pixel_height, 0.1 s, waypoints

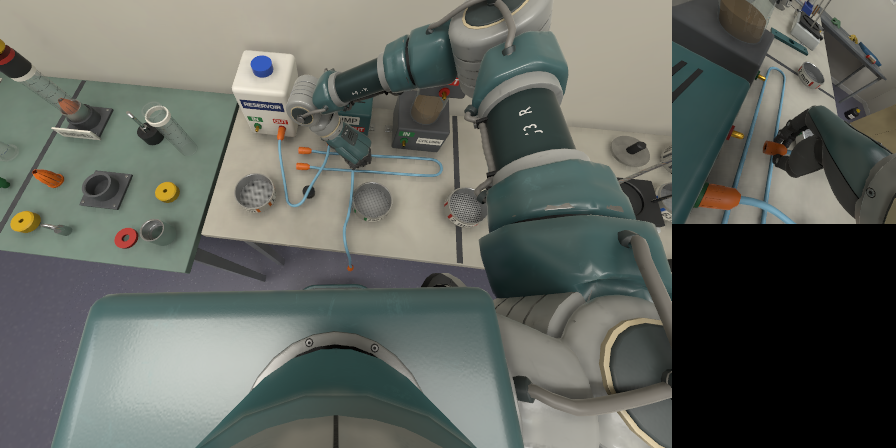R 48 586 377, 1 100 5, 95 0 -30, 13, tips 14 30 125, 24 57 127, 7 59 125, -10 43 56, -22 42 51. Base. Camera 639, 0 95 31, 100 0 0

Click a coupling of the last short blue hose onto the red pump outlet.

R353155054502504499487t503528490i497484494m499487494r500500500l500500500 B500500500
